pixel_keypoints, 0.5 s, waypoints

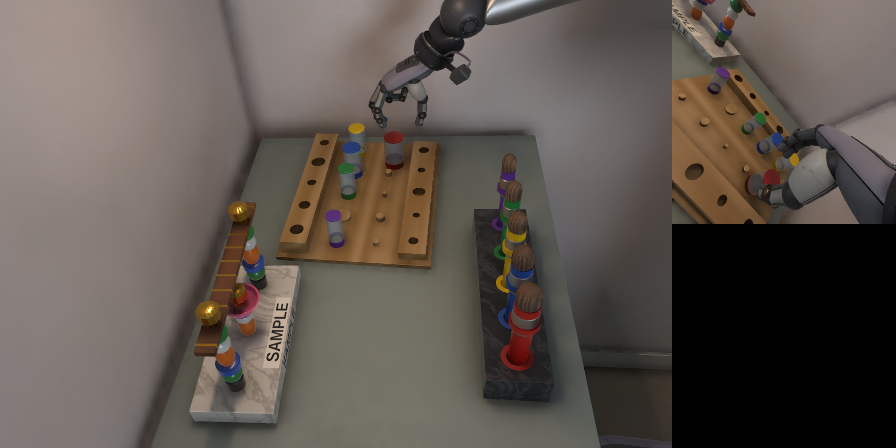R 110 -176 986, 11 72 68, -98 -3 19, 46, tips 12 10 104, 20 69 105, 6 69 105, -8 33 55. Base. Camera 687, -10 -72 -68

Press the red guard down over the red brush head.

R553263558575355553536353554t500500500i500500500m500500500r500500499 B500500500
